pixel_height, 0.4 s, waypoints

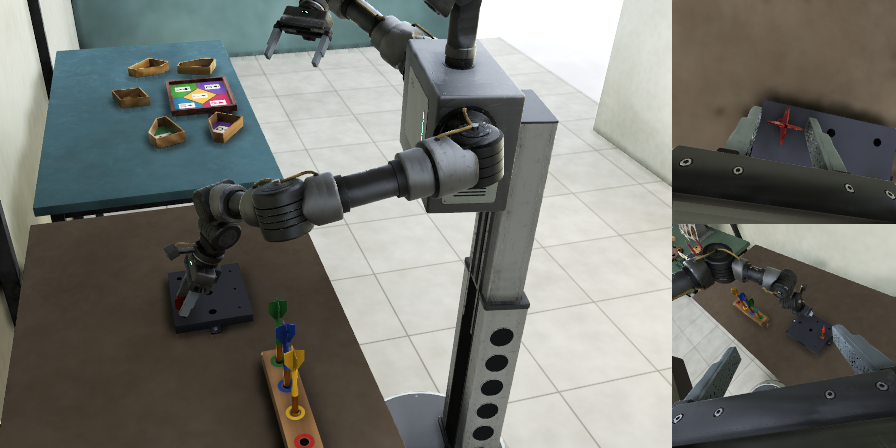R -89 542 1551, -32 61 -73, -91 1 41, 110. L -327 1014 1243, -44 89 -13, -28 0 96, 53. Base. Camera 1077, 1 54 84, 100 -2 0

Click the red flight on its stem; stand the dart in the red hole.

R291056534 L182301063500500500460 B500500500
